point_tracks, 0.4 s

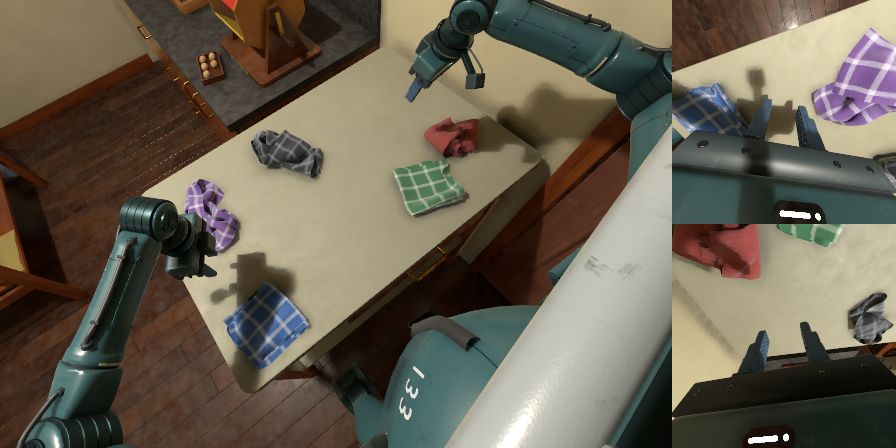R 182 -295 684, -15 19 97, -72 66 -24, 45. L -264 81 659, 7 43 90, -13 -89 44, 35. Base. Camera 1505, -9 -43 -90
0: (445.5, 46.9, 0.568)
1: (428.0, 79.5, 0.692)
2: (408.7, 95.8, 0.676)
10: (179.7, 239.7, 0.551)
11: (210.0, 249.6, 0.671)
12: (208.7, 274.1, 0.647)
base: (0.000, 0.000, 0.000)

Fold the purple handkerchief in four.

0: (445.6, 47.0, 0.568)
1: (428.1, 79.5, 0.692)
2: (408.8, 95.8, 0.676)
10: (181.8, 221.8, 0.592)
11: (211.2, 233.8, 0.712)
12: (207.2, 256.6, 0.689)
